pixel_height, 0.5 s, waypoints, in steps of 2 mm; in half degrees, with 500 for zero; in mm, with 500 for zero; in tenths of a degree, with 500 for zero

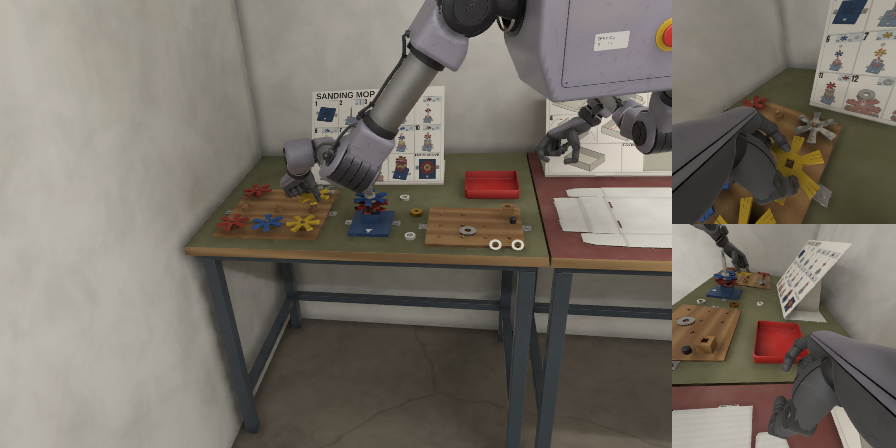R 552 627 1401, -20 92 -35, -81 4 59, 21, tips 15 22 108, 23 71 109, 5 43 74, -11 40 66, -27 37 59. L -133 649 1391, 33 91 23, 65 -5 -76, 18, tips 14 -22 124, 22 -67 125, 5 -43 68, -11 -40 60, -27 -37 54. Base. Camera 1494, -5 47 88, 100 10 0

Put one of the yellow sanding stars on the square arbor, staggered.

R556163433499500500501t499499500i500500500m500500500r500500499l500500500 L326174457500455500486t503484497i499515496m500500496r500499498l500499497 B500500500
